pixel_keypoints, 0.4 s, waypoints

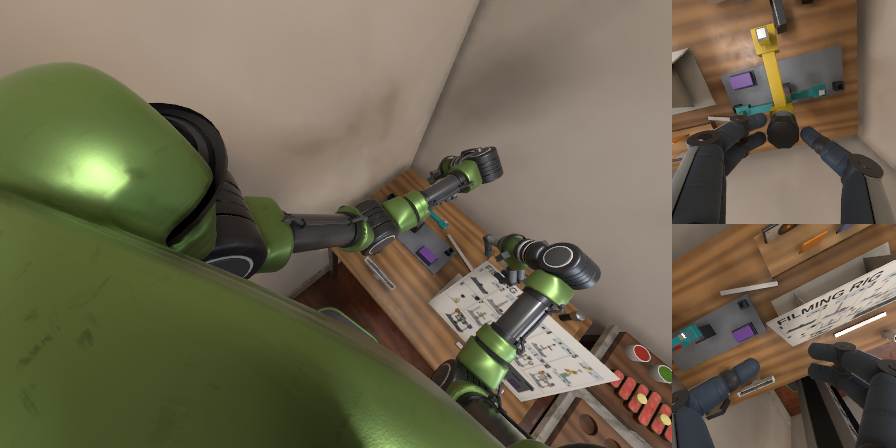R 465 120 728, 8 43 90, 32 84 -43, 46, tips 0 -32 129, 12 31 131, -12 31 131. L 355 -110 858, 1 44 90, -35 -84 42, 36, tips 0 27 145, 12 -27 147, -12 -27 146. Base. Camera 1029, 0 -43 -90

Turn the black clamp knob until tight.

R678539500649546497660572503t500499500i500500500m500499500 L614419498591444495608458504t500502500i500499500m500500500 B500500500
